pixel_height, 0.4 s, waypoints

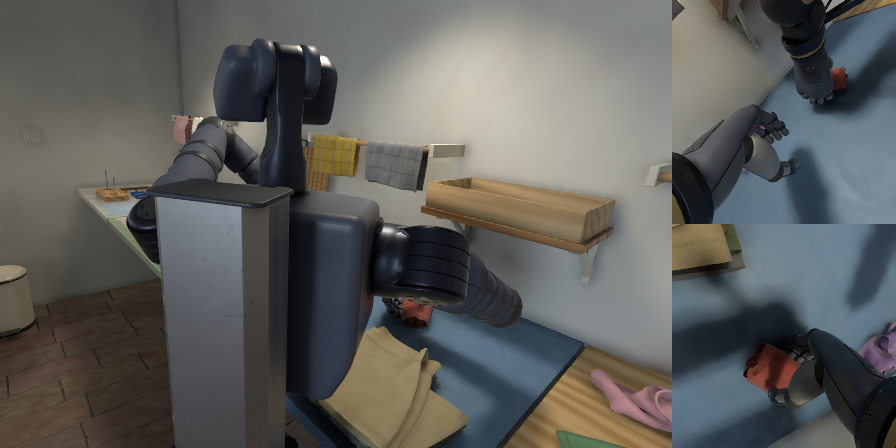R 245 516 962, 77 64 3, -62 72 31, 53, tips 15 13 124, 21 81 126, 4 80 125, -13 80 122, -28 82 109. L 46 453 1030, 17 98 6, -92 18 -36, 40, tips 15 -19 124, 21 -74 126, 4 -74 125, -12 -75 122, -28 -77 109. Base. Camera 556, 1 27 96, 100 -5 0

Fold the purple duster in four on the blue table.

R411307045500500500499t500501500i500500500m500500500r500501500l500501500 L342275103500500500501t500500500i500500500m500500500r500499500l500500500 B500500500
